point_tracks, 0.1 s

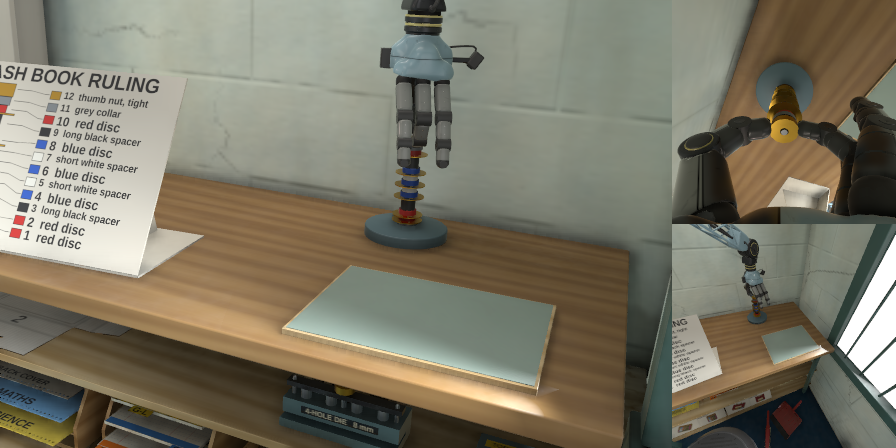R 130 -137 1118, -4 95 32, 5 32 -94, 29, tips 0 -27 158, 30 95 176, 0 25 160, -30 95 176. Base. Camera 385, 5 -95 -32
0: (418.7, 68.2, 1.079)
1: (410.6, 138.4, 1.141)
2: (415.3, 144.5, 1.095)
3: (0.000, -0.027, 0.158)
4: (0.030, 0.095, 0.176)
5: (0.000, 0.025, 0.160)
6: (-0.030, 0.095, 0.176)
base: (0.000, 0.000, 0.000)

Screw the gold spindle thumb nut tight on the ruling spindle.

0: (417.5, 67.5, 1.080)
1: (412.0, 138.7, 1.135)
2: (411.4, 142.7, 1.103)
3: (0.000, -0.015, 0.152)
5: (0.000, 0.002, 0.149)
